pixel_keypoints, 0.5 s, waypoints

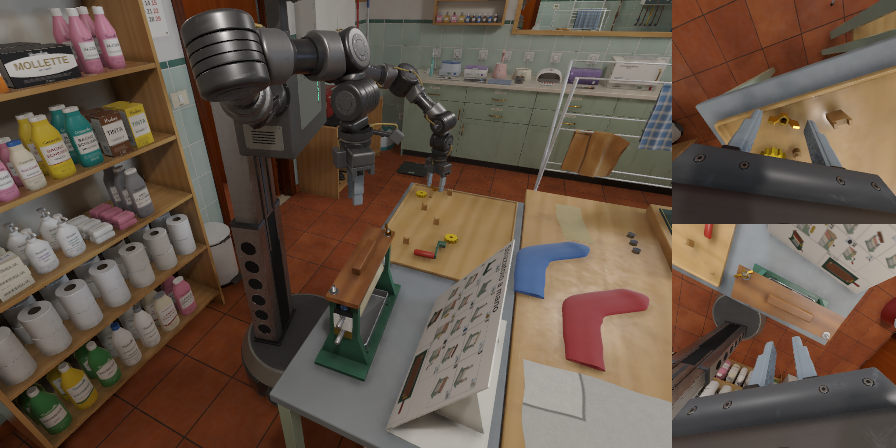R 42 -62 787, 3 84 55, 26 53 -81, 24. L 439 -168 1585, 3 84 55, 54 45 -71, 59. Base. Camera 1614, -3 -83 -55

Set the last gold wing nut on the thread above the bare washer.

R518379500515450500521464500 L601406501603447504592438498 B500500500
